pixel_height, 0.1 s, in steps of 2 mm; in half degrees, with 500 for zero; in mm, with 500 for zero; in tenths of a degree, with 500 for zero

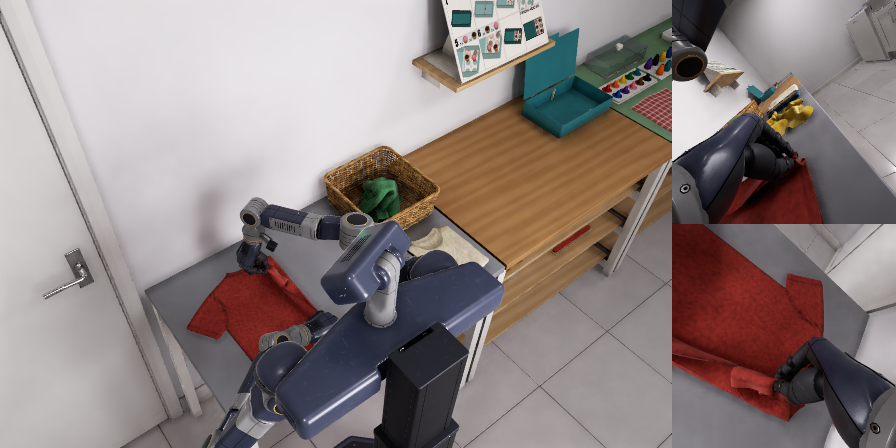R -228 1515 1238, 39 88 26, -73 47 -50, 0, tips 15 39 125, 21 50 126, 5 50 125, -12 47 122, -28 49 109. L 1 1547 1015, 37 88 29, -69 47 -55, 0, tips 14 -38 125, 22 -51 126, 2 -49 125, -13 -47 122, -28 -49 109. Base. Camera 2389, 0 73 69, 100 0 0

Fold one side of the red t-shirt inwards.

R259273430503499496500t505535482i497479490m500491495r500500500l500500500 L335337419503500496500t506463481i497523489m503510494r500500500l500500500 B500500500
